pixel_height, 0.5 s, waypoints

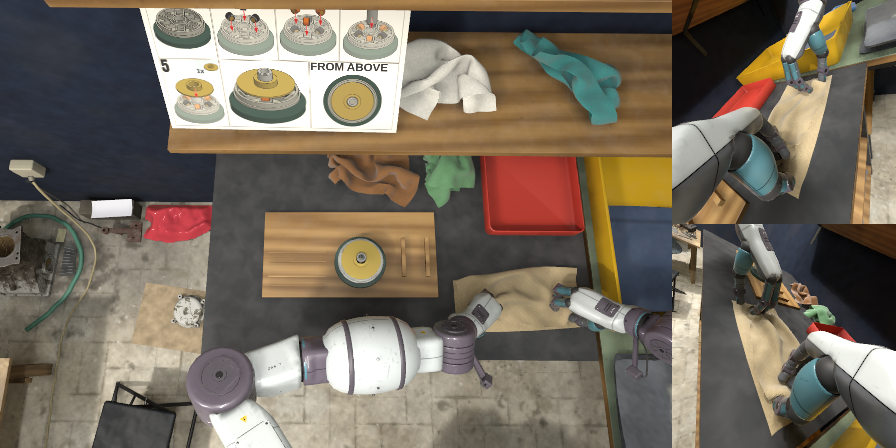R 570 1188 93, -2 100 2, -73 -2 68, 26, tips 21 35 153, 30 81 154, 6 81 155. L 335 1186 80, 2 100 2, -70 3 -71, 25, tips 21 -35 153, 30 -81 154, 6 -81 154. Base. Camera 1209, 0 97 26, 100 0 0

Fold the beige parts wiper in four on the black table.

R568312021500500500510t500493500i500506500m500506500 L469318023500500500509t500506500i500493500m500494500
